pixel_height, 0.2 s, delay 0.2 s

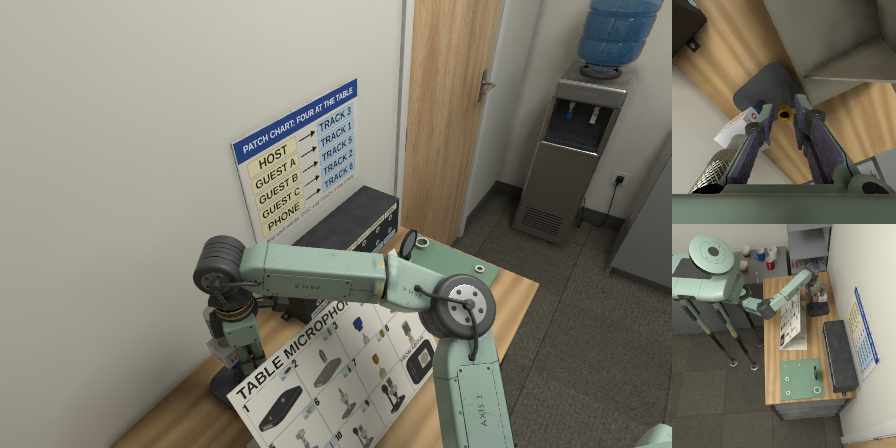R -195 653 406, 0 100 0, 31 0 -95, 26. Base. Camera 828, -4 64 77, 100 6 0

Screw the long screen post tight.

R252355175500410500500 B500500500
